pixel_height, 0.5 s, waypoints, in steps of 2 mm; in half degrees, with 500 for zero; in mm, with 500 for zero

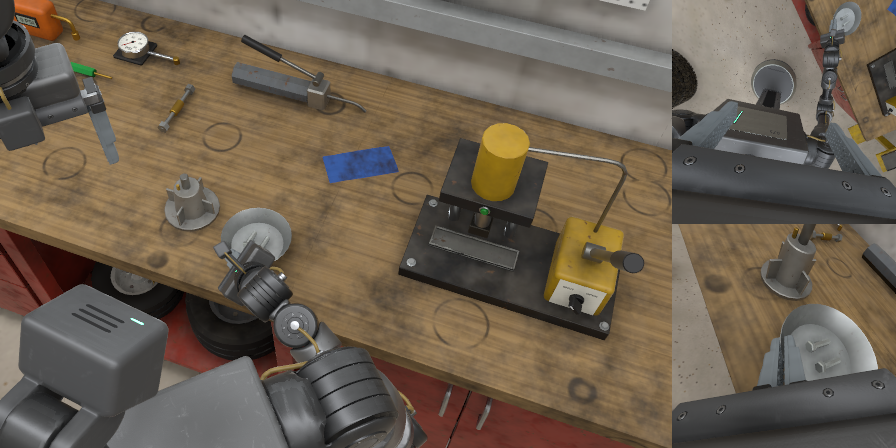R -199 1194 757, -39 57 72, 56 -48 68, 4. L -275 529 436, 0 100 0, 91 0 41, 110. Camera 2130, 0 82 58, 100 -1 0

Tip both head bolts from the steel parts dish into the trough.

R269247489496503521496 L046168801
